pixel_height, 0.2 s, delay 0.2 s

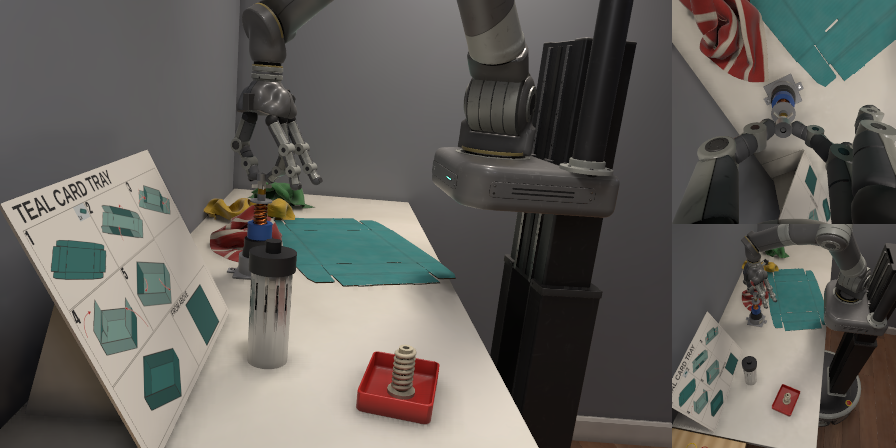R -130 192 1172, 1 100 0, 88 0 -48, 18, tips 0 -23 176, 30 105 172, 0 18 178, -30 95 176. Camera 405, 2 24 97, 100 -8 0

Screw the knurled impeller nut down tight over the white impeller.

R262170214500501500635t500432502i500489505m500569502r500496502
